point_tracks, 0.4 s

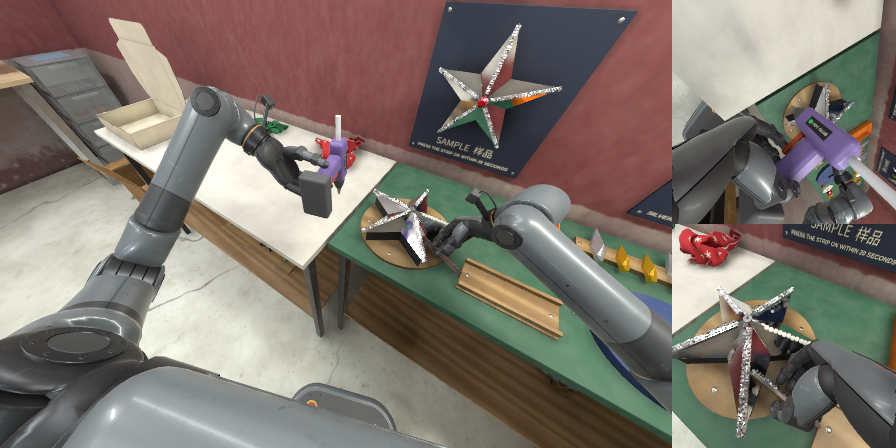R 263 62 570, -53 69 49, 35 -35 87, 22, tips 17 28 123, 25 66 124, 6 66 124, -14 67 121. L -28 -108 480, 92 27 -28, -6 -61 -79, 38, tips 17 -22 124, 27 -86 124, 6 -66 126, -14 -66 121. Base. Camera 1339, 0 -66 -75
0: (478.1, 213.9, 0.511)
1: (438.9, 251.4, 0.552)
2: (438.0, 243.9, 0.589)
3: (0.017, 0.028, 0.123)
4: (0.025, 0.066, 0.124)
5: (0.006, 0.066, 0.124)
6: (-0.014, 0.067, 0.121)
10: (274.6, 161.8, 0.514)
11: (320.6, 161.6, 0.458)
12: (323.3, 182.9, 0.503)
13: (0.017, -0.022, 0.124)
14: (0.027, -0.086, 0.124)
15: (0.006, -0.066, 0.126)
16: (-0.014, -0.066, 0.121)
base: (0.000, 0.000, 0.000)

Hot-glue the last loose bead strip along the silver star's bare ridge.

0: (476.7, 215.1, 0.513)
1: (437.8, 252.4, 0.554)
2: (437.0, 244.9, 0.591)
3: (0.017, 0.027, 0.123)
5: (0.006, 0.067, 0.124)
6: (-0.014, 0.066, 0.121)
10: (274.5, 161.6, 0.513)
11: (320.9, 164.5, 0.463)
12: (322.9, 180.1, 0.496)
13: (0.018, -0.038, 0.120)
14: (0.027, -0.078, 0.124)
15: (0.006, -0.053, 0.121)
16: (-0.014, -0.065, 0.121)
